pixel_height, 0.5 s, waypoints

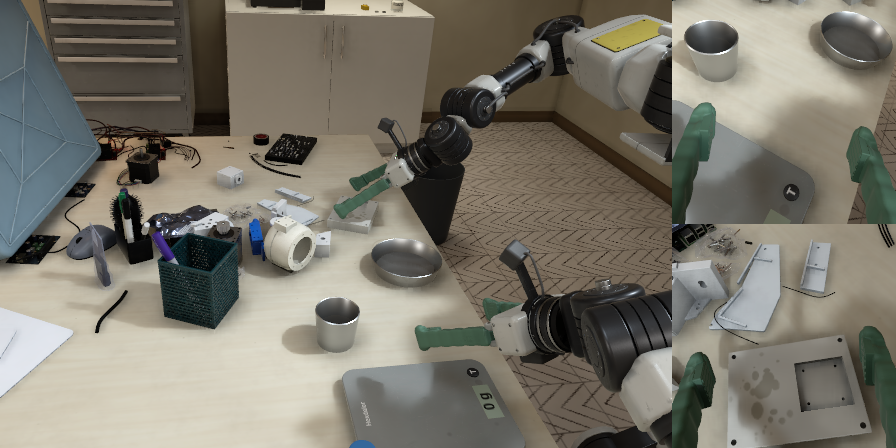R 61 571 1114, -74 64 20, 26 0 97, 124. L 205 519 636, -43 59 69, 85 -1 53, 114. Camera 623, 3 50 87, 100 -6 0

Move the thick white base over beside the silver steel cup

R348206026501499499500 L459322104500500500499
